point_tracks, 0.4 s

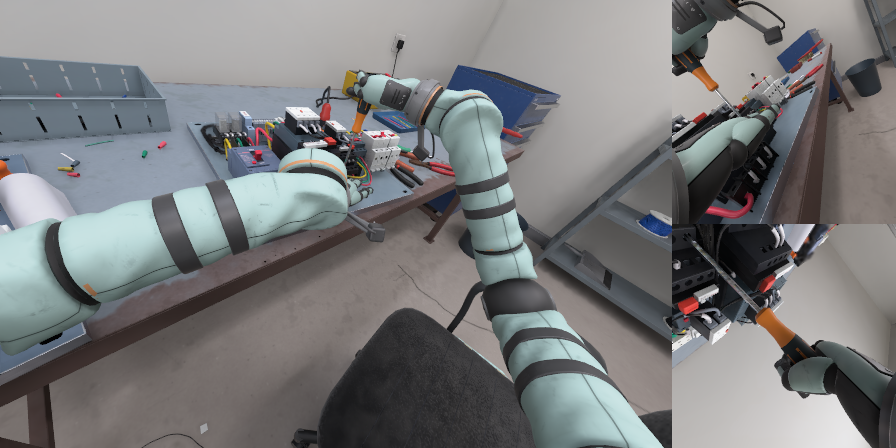R 46 -258 441, -30 -69 66, -91 -1 -42, 0, tips 31 64 78, 16 34 55, 7 33 52. L 16 -10 462, 2 56 82, -27 80 -54, 24, tips 47 -87 63, 22 -121 81, 4 -127 89. Base. Head -28 15. Camera 318, 23 -72 -65
0: (390.9, 103.8, 0.362)
1: (365.6, 80.1, 0.445)
2: (356.0, 77.2, 0.436)
3: (0.031, 0.064, 0.078)
4: (0.016, 0.034, 0.055)
5: (0.007, 0.033, 0.052)
10: (344.1, 170.3, 0.363)
11: (340.5, 227.2, 0.450)
12: (346.4, 208.8, 0.474)
13: (0.047, -0.087, 0.063)
14: (0.022, -0.121, 0.081)
15: (0.004, -0.127, 0.089)
base: (0.000, 0.000, 0.000)
head: (-0.490, 0.262)

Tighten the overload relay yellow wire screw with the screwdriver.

0: (358.0, 102.9, 0.357)
1: (381.9, 89.5, 0.444)
2: (371.9, 84.9, 0.445)
3: (0.028, 0.069, 0.073)
4: (0.016, 0.038, 0.047)
5: (0.008, 0.038, 0.047)
10: (343.7, 170.2, 0.364)
11: (340.1, 227.0, 0.451)
12: (346.1, 208.5, 0.475)
14: (0.022, -0.120, 0.081)
15: (0.004, -0.129, 0.085)
head: (-0.489, 0.264)
